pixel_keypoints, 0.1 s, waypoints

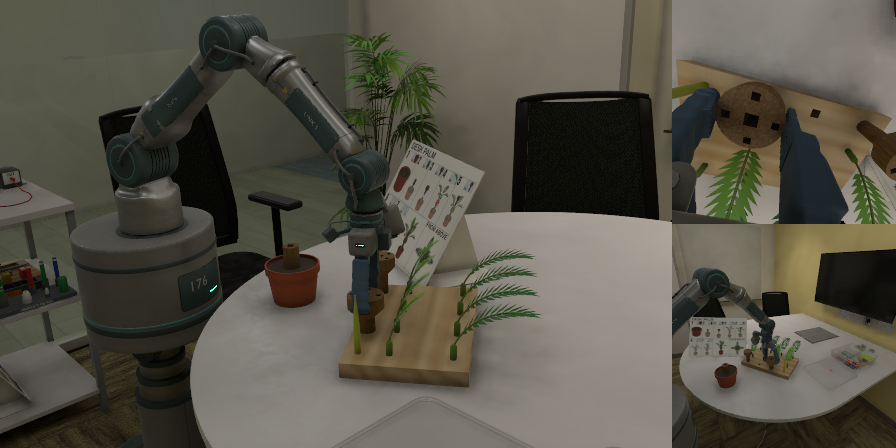R 66 139 1374, 6 95 31, 26 -31 92, 73. Base. Camera 652, -5 -95 -31

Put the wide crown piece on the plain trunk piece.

R511513519504609525523586512 B501500500
